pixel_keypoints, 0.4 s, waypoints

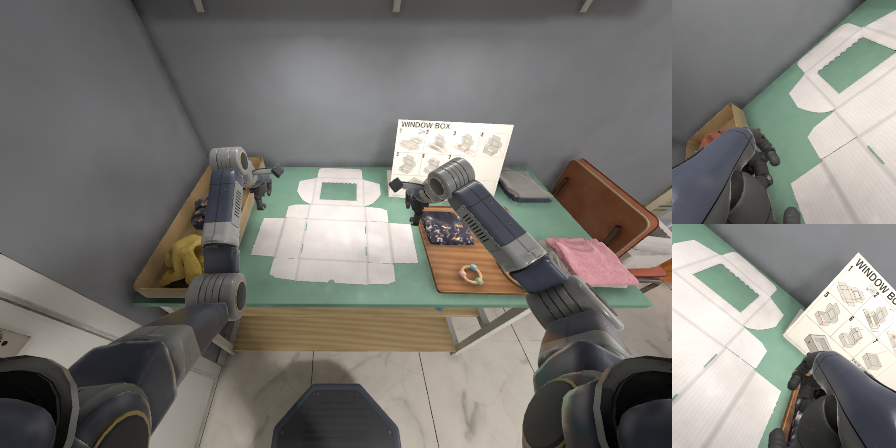R 224 -26 699, 0 71 70, 4 -70 71, 29, tips 16 16 107, 16 77 108, 6 44 75, -10 40 66, -22 39 59. L -229 -73 760, 0 72 69, -4 69 -72, 32, tips 16 -14 109, 16 -78 108, 6 -44 74, -10 -40 66, -22 -39 60. Base. Head 0 49. Camera 662, 0 -66 -75

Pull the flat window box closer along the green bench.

R574425620568477610565466598t500501499i500499500m500500500l501500500 L427416568433467566436457554t500497497i500502499m500500501r500500499l501500501 B500500500
